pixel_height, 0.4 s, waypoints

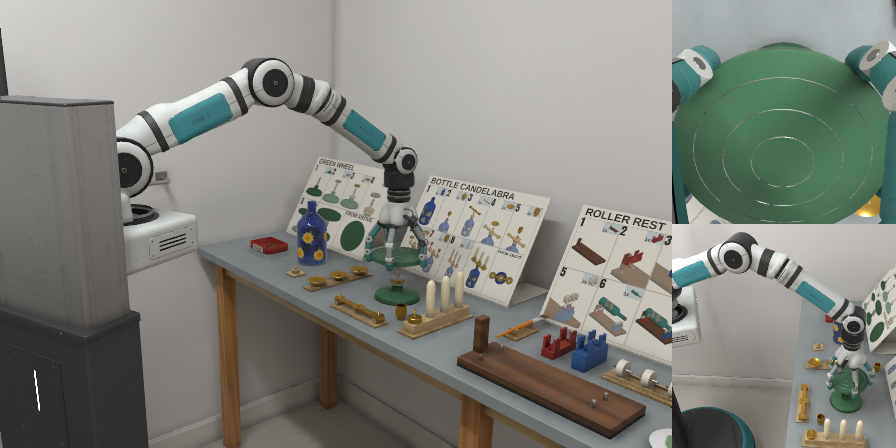R 164 489 1543, 2 100 -1, -77 2 63, 131, tips 0 -75 147, 70 -24 147, 43 59 147, -43 58 147, -70 -24 147. Camera 601, 0 25 97, 100 -1 0

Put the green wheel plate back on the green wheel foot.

R397263091500500500485t500528500i459512497m476467497r522467497l543513496
